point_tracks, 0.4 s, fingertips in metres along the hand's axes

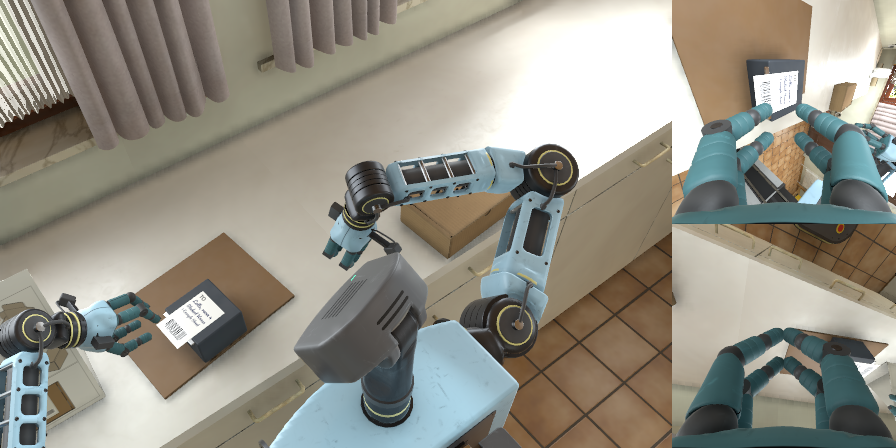R 16 58 1161, -17 52 84, -56 65 -52, 0, tips 19 -7 130, 19 6 130, -19 6 130, -19 -7 130. L -353 180 1119, 56 5 83, 46 -85 -27, 23, tips 18 20 131, 19 -20 131, -19 -20 131, -19 20 131. Base. Camera 1119, -5 -65 -76
0: (356.1, 220.3, 1.061)
1: (346.5, 250.0, 1.166)
2: (340.7, 257.0, 1.156)
3 thumb: (0.019, -0.007, 0.130)
4 index: (0.019, 0.006, 0.130)
5 middle: (-0.019, 0.006, 0.130)
6 ring: (-0.019, -0.007, 0.130)
10: (83.5, 327.4, 1.020)
11: (147.0, 311.6, 1.113)
12: (138.1, 330.6, 1.124)
13 thumb: (0.018, 0.020, 0.131)
14 index: (0.019, -0.020, 0.131)
15 middle: (-0.019, -0.020, 0.131)
16 ring: (-0.019, 0.020, 0.131)
base: (0.000, 0.000, 0.000)

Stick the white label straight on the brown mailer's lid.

0: (355.5, 220.4, 1.061)
1: (346.1, 250.1, 1.166)
2: (340.2, 257.1, 1.156)
3 thumb: (0.019, -0.005, 0.130)
4 index: (0.019, 0.002, 0.129)
5 middle: (-0.019, 0.003, 0.129)
6 ring: (-0.019, -0.003, 0.129)
10: (94.7, 353.8, 1.087)
11: (155.9, 327.4, 1.168)
12: (151.2, 344.5, 1.186)
